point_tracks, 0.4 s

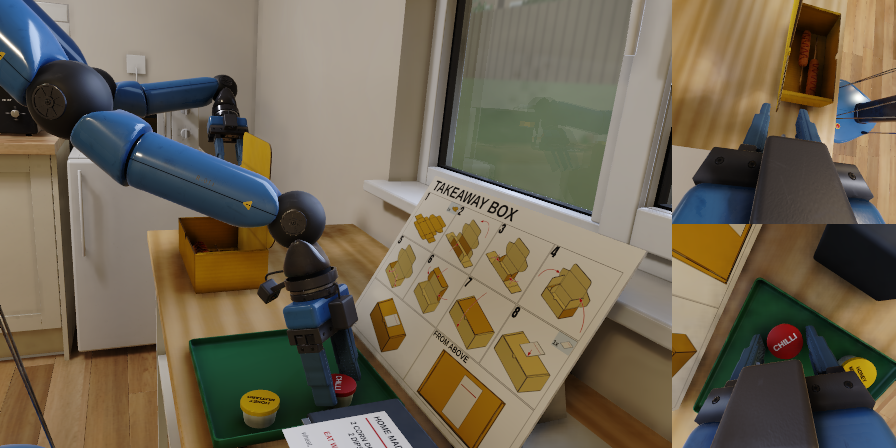R 2 210 714, 24 97 9, -47 20 -86, 61. L -258 -150 1334, 17 91 -38, -92 1 -39, 39. Base. Camera 417, 7 -96 -26
0: (314.8, 295.6, 0.702)
1: (350.1, 369.2, 0.748)
2: (321.8, 396.8, 0.679)
10: (225.7, 121.4, 1.379)
11: (218.5, 161.8, 1.323)
12: (242.1, 162.5, 1.346)
base: (0.000, 0.000, 0.000)

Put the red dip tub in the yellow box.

0: (314.5, 296.0, 0.703)
1: (349.2, 370.1, 0.747)
2: (322.3, 396.3, 0.681)
10: (225.6, 121.3, 1.379)
11: (218.4, 161.7, 1.323)
12: (242.1, 162.4, 1.346)
